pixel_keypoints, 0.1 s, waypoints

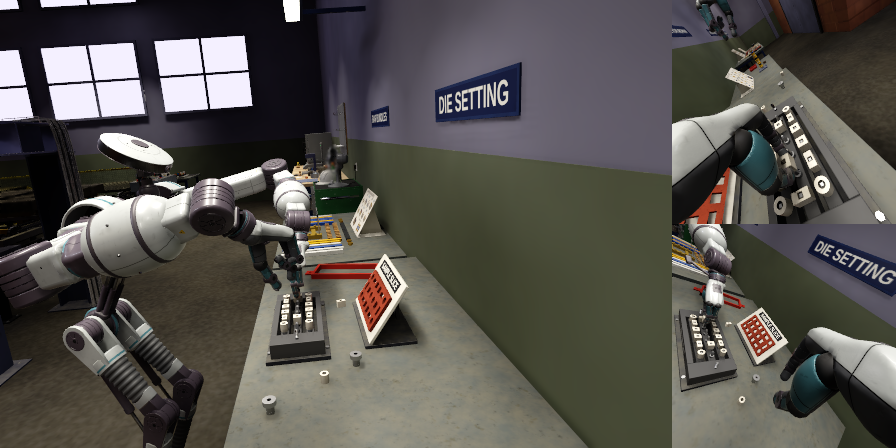R -119 122 947, 21 91 35, 68 -40 62, 9, tips 21 37 153, 24 80 155, 8 54 93. L -136 231 1446, 7 98 18, -8 -18 98, 9, tips 22 -36 153, 24 -75 155, 9 -55 79. Base. Camera 1497, -8 -97 -22

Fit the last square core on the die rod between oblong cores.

R432506502440583499453572504t500500500i499499500m500501500 L457548502460597498460599505t501486496i502513496m500500500 B500500500
